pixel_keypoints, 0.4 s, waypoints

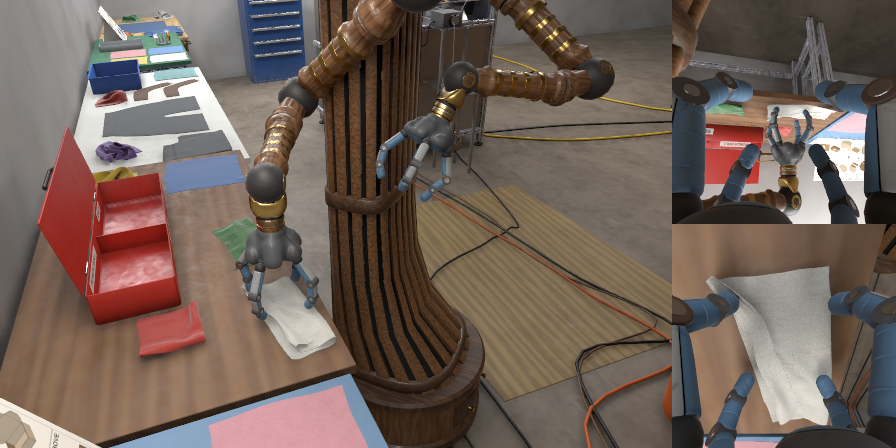R -132 160 1151, 3 86 51, 90 19 -38, 135, tips 0 -78 179, 76 0 179, 0 77 179, -72 0 179. L 170 -101 1240, -46 87 16, 88 47 -6, 100, tips 0 60 179, 60 0 179, 0 -60 179, -60 0 179. Base. Camera 1599, -3 -86 -51

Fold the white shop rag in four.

R437529493416583492469605496t500506500i495500500m500495500r500500500 L590374500589456500545421500t500501500i500500500m500500500r500500500 B500500500
